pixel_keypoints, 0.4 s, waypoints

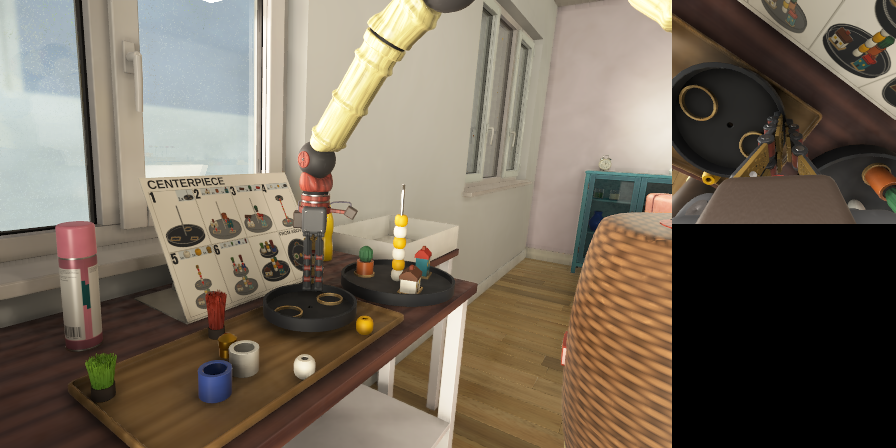R -53 132 934, -4 98 19, 0 -19 98, 2. Base. Camera 361, 4 -98 -19

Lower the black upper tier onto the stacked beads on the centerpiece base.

R489416499487496502486494495
